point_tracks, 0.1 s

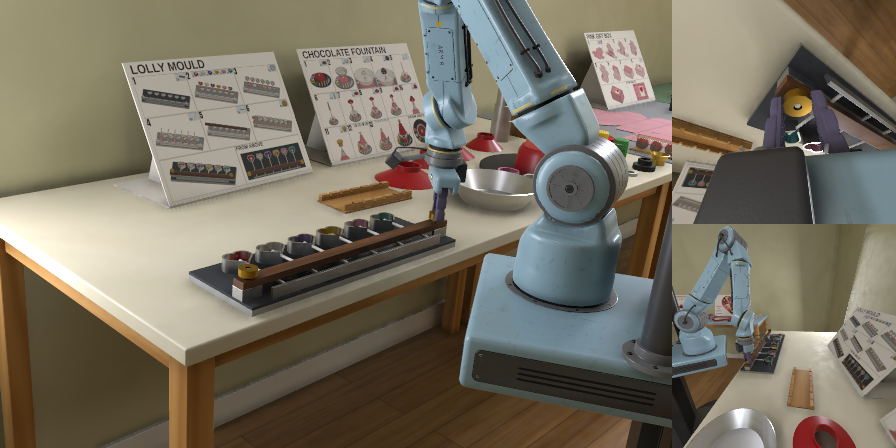R 191 -28 1468, -7 94 35, 1 35 -94, 27. Base. Camera 1303, 7 -94 -34
0: (444.0, 146.2, 1.427)
1: (434.7, 204.0, 1.490)
2: (438.1, 212.2, 1.446)
base: (0.000, 0.000, 0.000)

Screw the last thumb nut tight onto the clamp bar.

0: (444.6, 146.3, 1.426)
1: (437.5, 204.8, 1.487)
2: (436.6, 211.7, 1.448)
